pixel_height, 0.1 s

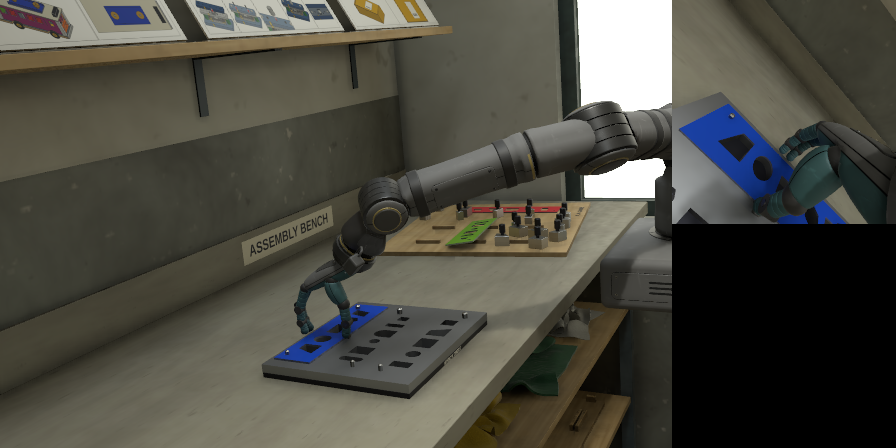R -57 399 1129, -2 100 0, -86 -2 52, 57, tips 12 4 105, 17 74 106, 3 74 105. Base. Camera 433, -2 21 98, 99 10 0

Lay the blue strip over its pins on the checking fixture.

R324322042500500500501t500499499i501501500m500500500 B500500500
